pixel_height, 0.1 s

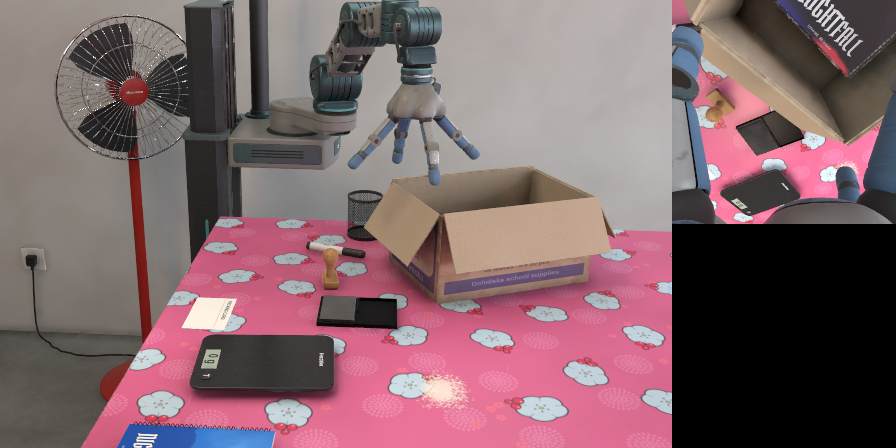R 157 418 1477, 2 100 -5, 29 -6 -95, 160, tips 0 -94 157, 124 0 138, 0 93 157, -124 0 138. Camera 658, 0 34 94, 100 -1 0

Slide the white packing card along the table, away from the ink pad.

R386171232497503500500i500500500m500501500r500500500
